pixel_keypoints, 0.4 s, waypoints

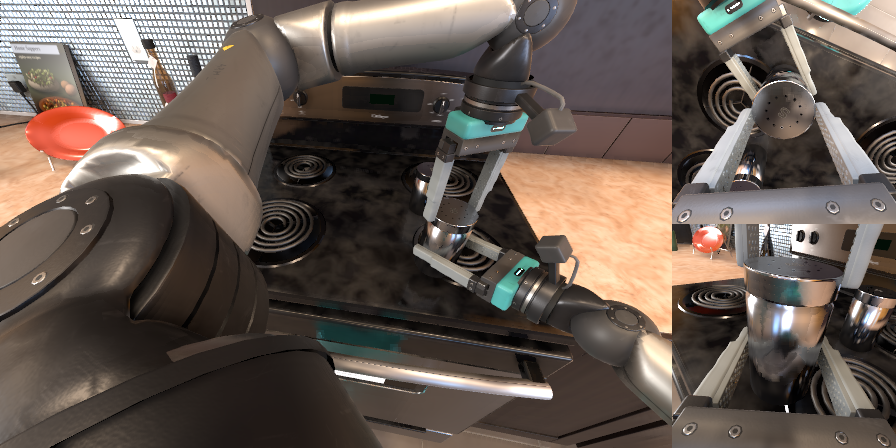R 171 30 448, -60 -40 69, 79 -41 45, 64. L 176 -25 390, 1 74 67, -96 20 -21, 67. Camera 1325, 0 -74 -67

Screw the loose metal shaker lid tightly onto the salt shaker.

R672581500585540505611511495 L645357501592462565642488436
